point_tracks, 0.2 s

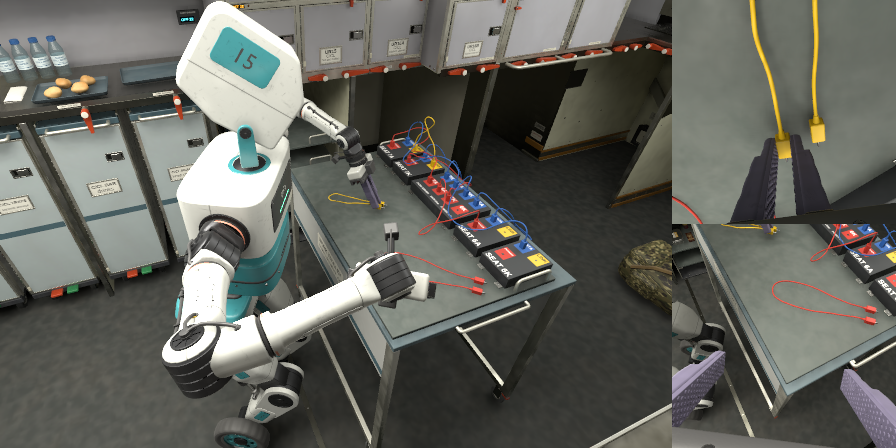R 117 133 872, 13 20 97, 97 15 -16, 128. L 142 -75 1458, 40 79 46, 37 -60 71, 15. Base. Camera 1728, 1 -77 -64
0: (389.7, 282.1, 0.756)
1: (355.6, 279.6, 0.884)
2: (424.9, 291.9, 0.860)
10: (362.5, 173.4, 1.403)
11: (376.3, 199.3, 1.470)
12: (373.4, 204.8, 1.445)
base: (0.000, 0.000, 0.000)

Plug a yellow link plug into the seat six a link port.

10: (363.2, 164.2, 1.379)
11: (376.6, 192.1, 1.441)
12: (374.9, 195.2, 1.427)
